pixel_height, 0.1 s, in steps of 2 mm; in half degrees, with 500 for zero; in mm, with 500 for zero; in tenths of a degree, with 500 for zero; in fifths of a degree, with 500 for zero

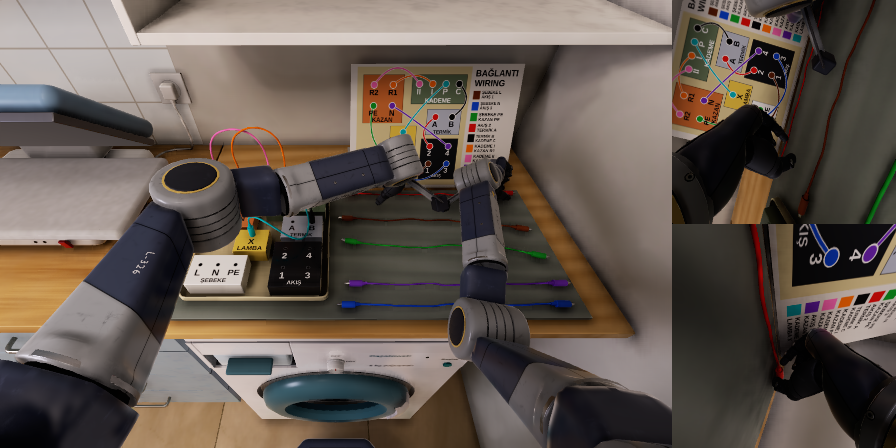R 435 531 587, 79 61 1, 0 0 100, 11, tips 15 29 125, 15 66 125, 7 44 75, -10 40 66, -22 39 60. L 114 493 529, -30 93 22, -57 1 -82, 12, tips 15 -28 124, 15 -66 125, 7 -44 74, -10 -40 66, -21 -39 59. Base. Head 0 48. Camera 1452, 0 75 67, 100 0 0

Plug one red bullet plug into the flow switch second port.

R502191460500500500492t501505500i501496500m500500500r500501499l500500500 L383195479500500500501t500500500i500500499m500500500r500500500l501500500 B500500500
